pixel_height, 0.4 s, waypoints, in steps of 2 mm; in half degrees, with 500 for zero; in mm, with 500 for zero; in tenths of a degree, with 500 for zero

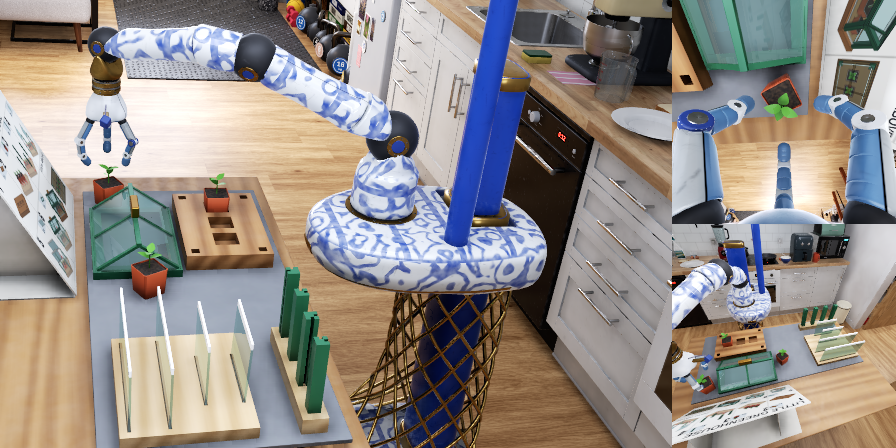R -404 873 1882, 1 100 0, -95 1 33, 75, tips 0 -45 147, 40 23 146, -39 23 146. Base. Camera 1873, 5 46 88, 99 -12 0

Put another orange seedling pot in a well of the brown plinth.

R106172479490500500501t500500500i500500500m500500500 B500500500
